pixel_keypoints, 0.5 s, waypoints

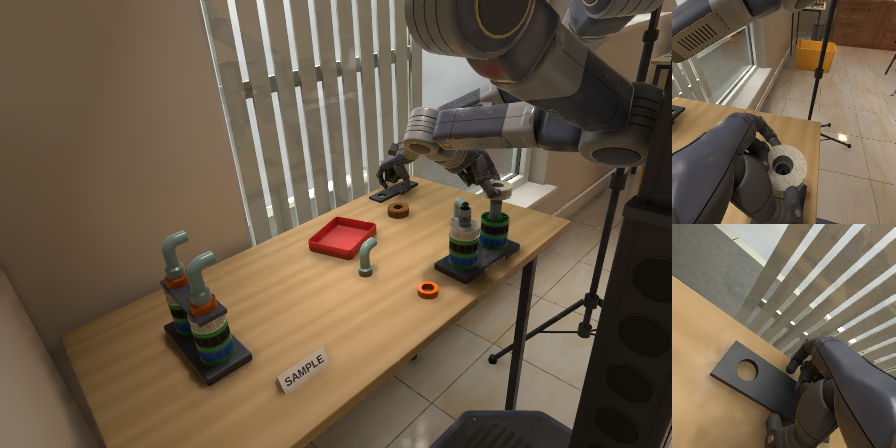R 175 -101 1299, 10 88 46, -64 -30 70, 35, tips 16 12 114, 16 80 113, 6 44 74, -10 40 66, -22 39 60. L 339 -72 895, 64 75 17, -33 47 -82, 31, tips 16 -16 111, 15 -79 114, 6 -45 62, -10 -43 56, -22 -42 51. Base. Camera 534, -9 -88 -46

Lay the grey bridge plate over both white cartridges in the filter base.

R555395502560453508553449496t501513495i502488494m500500497r500500497l501501498 L627380501661453508661442494t500489498i502511497m500500500r500500500l501501501 B500500500
